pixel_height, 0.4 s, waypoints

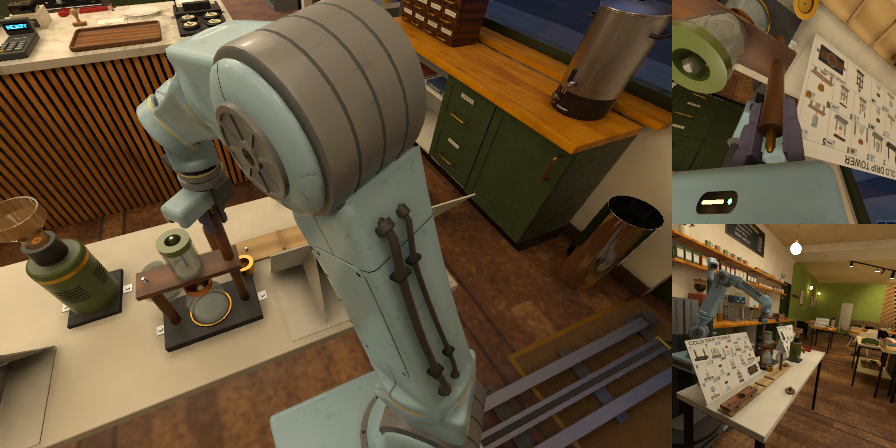R -209 421 399, 0 100 0, 43 0 90, 20. Base. Camera 697, 0 74 67, 100 0 0

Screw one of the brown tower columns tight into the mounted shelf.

R218217276499504500510 B500500500
